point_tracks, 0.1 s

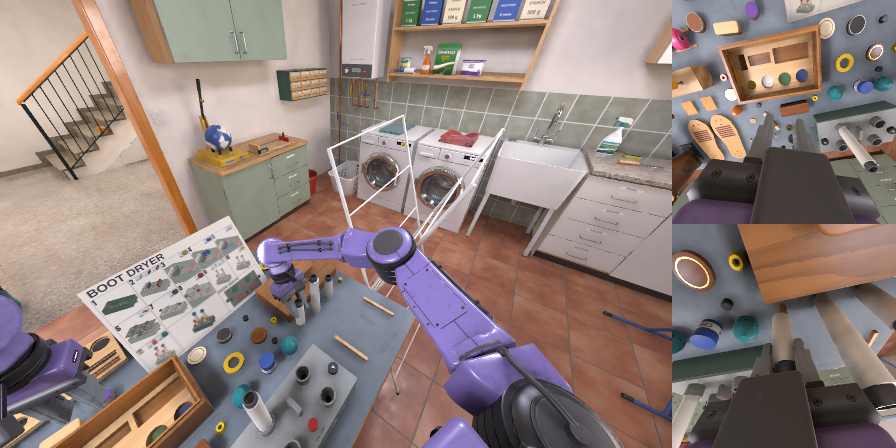R -113 261 721, 27 88 40, 60 -48 64, 30. L -405 285 370, 0 80 60, 86 -30 40, 30. Base. Camera 743, 0 -80 -60
0: (284.5, 277.1, 0.673)
1: (292.6, 313.4, 0.705)
2: (303.9, 302.0, 0.737)
10: (18.2, 370.6, 0.298)
11: (99.4, 393.4, 0.380)
12: (58.4, 412.5, 0.360)
base: (0.000, 0.000, 0.000)

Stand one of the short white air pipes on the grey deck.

0: (282.7, 278.3, 0.615)
1: (290.7, 317.5, 0.648)
2: (302.0, 308.5, 0.670)
10: (17.7, 371.2, 0.298)
11: (99.2, 393.8, 0.380)
12: (58.1, 413.0, 0.359)
